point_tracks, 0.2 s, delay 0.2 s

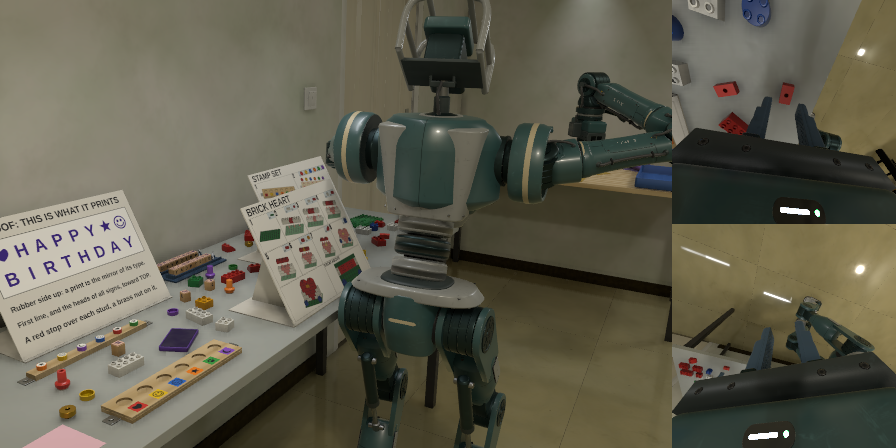R 646 -152 1676, -3 96 28, 6 28 -96, 31. L 261 -6 2152, -3 96 26, 88 16 -45, 34. Base. Camera 633, 2 -96 -27
0: (588.0, 118.8, 1.643)
1: (577.7, 163.0, 1.701)
2: (585.9, 166.8, 1.652)
10: (415.0, 186.2, 2.120)
11: (420.1, 222.4, 2.139)
12: (405.2, 219.9, 2.164)
base: (0.000, 0.000, 0.000)

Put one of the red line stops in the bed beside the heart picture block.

0: (588.0, 118.8, 1.642)
1: (577.6, 163.0, 1.700)
2: (585.9, 166.7, 1.651)
10: (416.2, 186.7, 2.121)
11: (421.3, 222.9, 2.141)
12: (406.3, 220.4, 2.165)
